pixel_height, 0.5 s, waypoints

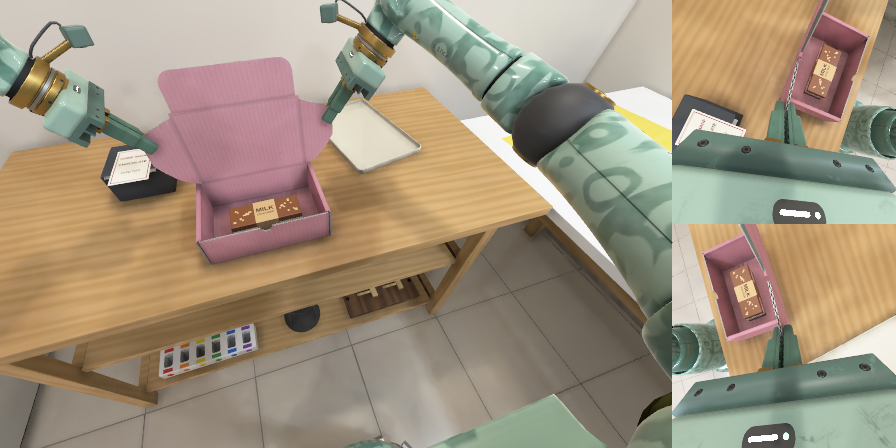R -14 286 502, -55 83 -11, -18 1 98, 3. L -318 284 405, 50 82 27, 47 0 -88, 3. Base. Camera 466, 0 78 63, 100 0 0

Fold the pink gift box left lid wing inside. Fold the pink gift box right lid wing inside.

R327120181500554500501 L152149182500448500501 B500500500
